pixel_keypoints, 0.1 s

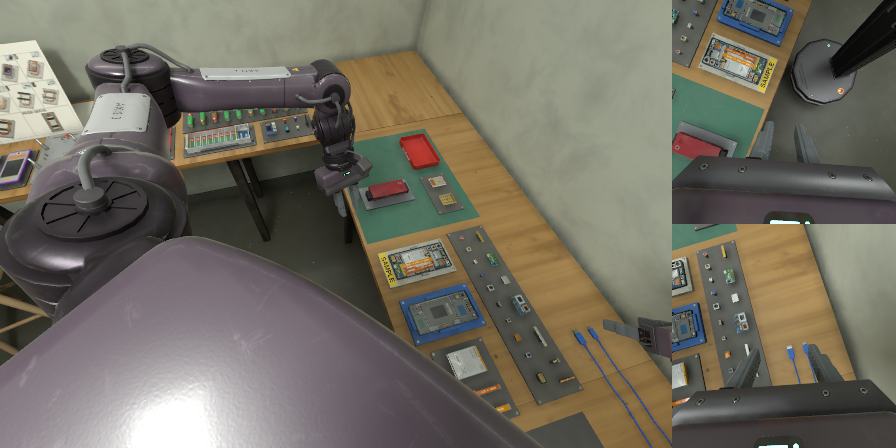R 602 207 584, -3 9 100, 100 -5 4, 66. L 32 -40 692, 19 75 64, -85 45 -28, 28. Base. Camera 1585, 0 -52 -85

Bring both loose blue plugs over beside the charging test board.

R854687571765660553800649561 L503409501504480500520468500 B500500500
